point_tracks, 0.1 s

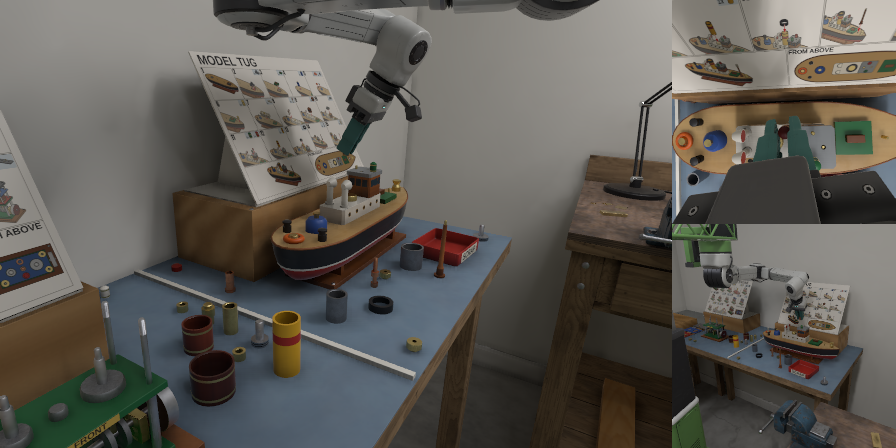R 23 -160 914, -46 76 45, 39 -28 88, 13. Base. Camera 376, 3 -95 -32
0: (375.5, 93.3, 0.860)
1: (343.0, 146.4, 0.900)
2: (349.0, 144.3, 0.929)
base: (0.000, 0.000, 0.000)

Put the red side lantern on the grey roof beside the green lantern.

0: (383.2, 98.0, 0.879)
1: (352.3, 149.5, 0.926)
2: (358.0, 147.7, 0.949)
